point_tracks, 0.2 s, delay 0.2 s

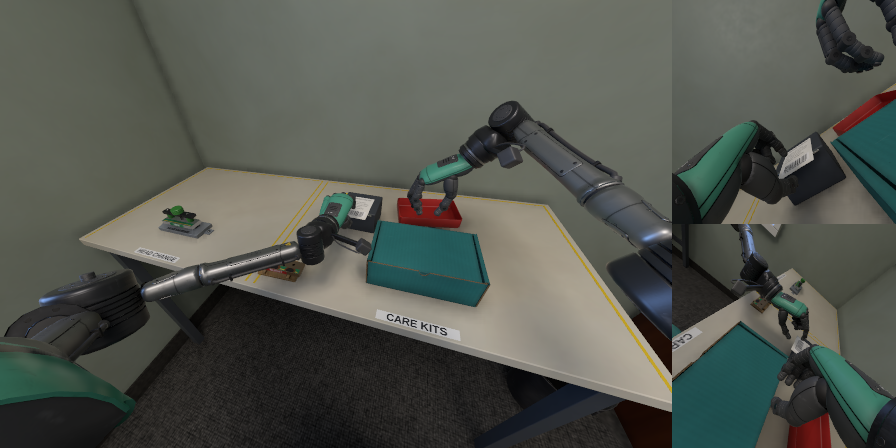R 224 -34 541, 5 79 61, -96 -14 26, 25, tips 15 27 124, 21 67 125, 4 67 125, -12 68 122, -28 70 109. L 43 -28 639, 29 15 94, -22 97 -8, 19, tips 15 -23 124, 15 -70 126, 6 -44 74, -10 -40 66, -21 -39 59. Base. Head 19 30. Camera 1289, -5 -79 -62
0: (439.8, 161.3, 0.467)
1: (437.9, 210.1, 0.535)
2: (418.0, 207.7, 0.546)
3: (0.015, 0.027, 0.124)
4: (0.021, 0.067, 0.125)
5: (0.004, 0.067, 0.125)
6: (-0.012, 0.068, 0.122)
7: (-0.028, 0.070, 0.109)
10: (338.5, 203.4, 0.525)
11: (348.8, 219.6, 0.637)
12: (351.6, 206.5, 0.640)
13: (0.015, -0.023, 0.124)
14: (0.015, -0.070, 0.126)
15: (0.006, -0.044, 0.074)
16: (-0.010, -0.040, 0.066)
17: (-0.021, -0.039, 0.059)
base: (0.000, 0.000, 0.000)
head: (0.329, 0.526)

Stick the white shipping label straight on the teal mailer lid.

0: (439.8, 161.3, 0.467)
1: (437.9, 210.1, 0.535)
2: (418.0, 207.7, 0.547)
10: (342.1, 202.8, 0.552)
11: (351.8, 216.6, 0.664)
12: (353.7, 207.6, 0.667)
13: (0.015, -0.030, 0.124)
14: (0.016, -0.060, 0.126)
15: (0.006, -0.043, 0.074)
16: (-0.010, -0.040, 0.067)
